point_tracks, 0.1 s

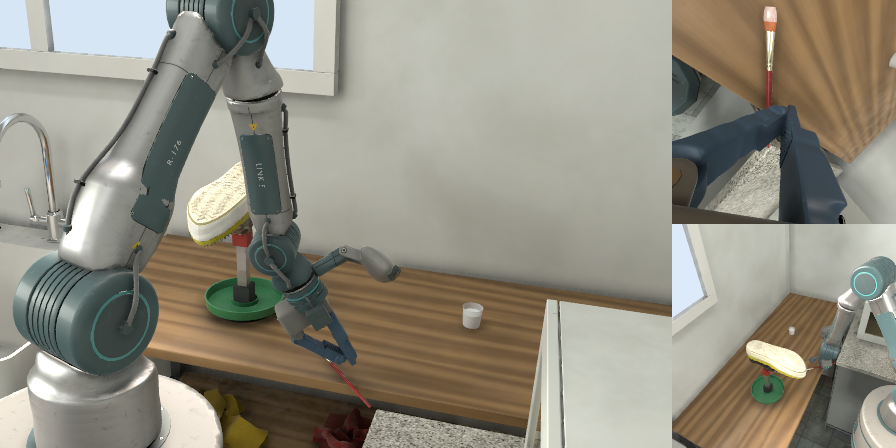R 18 230 1204, 46 79 40, 86 -51 1, 0. Base. Camera 692, 3 -93 -36
0: (312.4, 304.3, 1.155)
1: (340.5, 358.9, 1.204)
2: (350.4, 353.0, 1.204)
base: (0.000, 0.000, 0.000)

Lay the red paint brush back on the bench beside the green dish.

0: (329.9, 303.1, 1.134)
1: (343.2, 359.6, 1.191)
2: (353.9, 354.9, 1.194)
